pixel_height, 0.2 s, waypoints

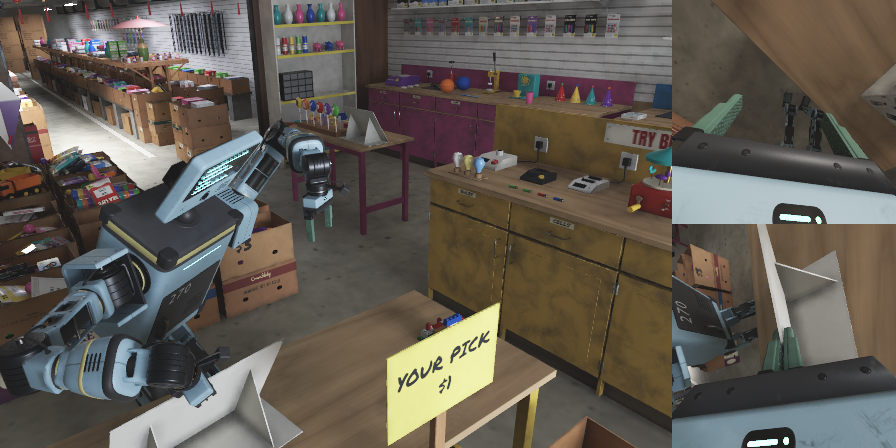R -315 737 905, 7 75 66, 60 50 -63, 3. L -75 621 1467, 1 100 0, -42 0 -91, 110. Base. Camera 984, -2 38 92, 100 4 0

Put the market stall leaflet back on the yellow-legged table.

R207378258500500500497 L319229362 B500500500
